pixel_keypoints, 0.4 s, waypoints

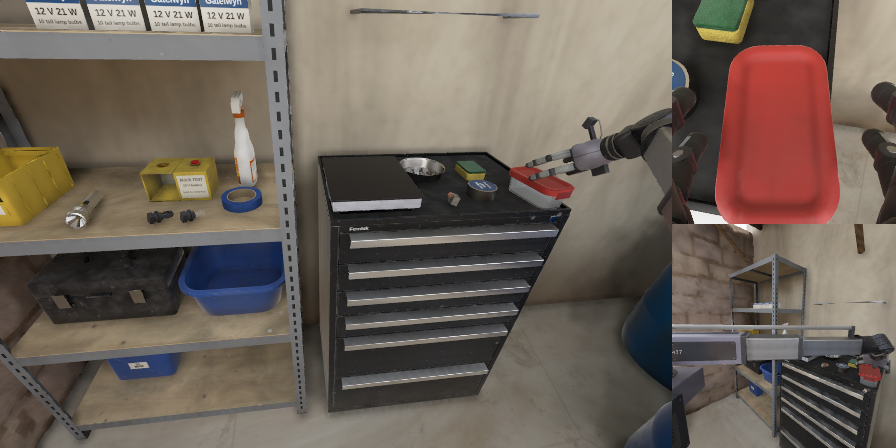R 608 -157 873, -24 13 96, 95 -15 26, 118, tips 18 -67 147, 18 67 147, -18 67 147, -18 -67 147. Camera 436, 2 -84 -55

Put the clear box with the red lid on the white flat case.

R745429544685450538723441538t500500500i500500500m500500500r500500500
